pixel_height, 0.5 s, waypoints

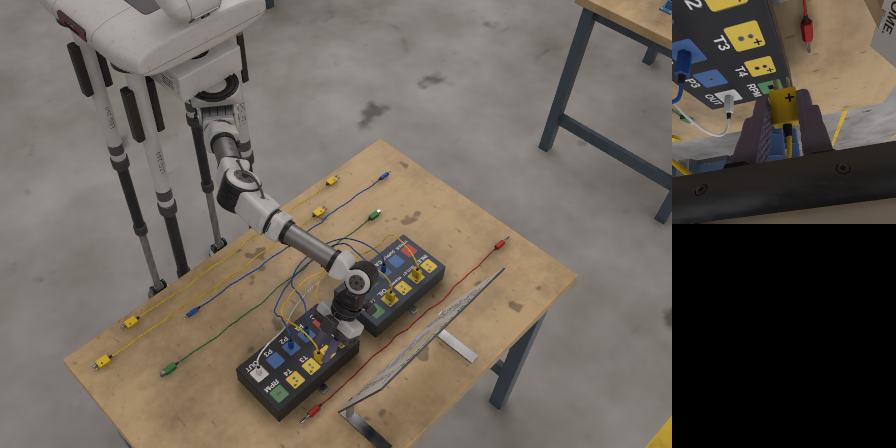R -15 1489 835, -40 83 -39, 69 0 -72, 23. Base. Camera 1649, 1 77 64, 100 -1 0

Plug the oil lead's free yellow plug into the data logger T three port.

R316357107500500500477 B500500500
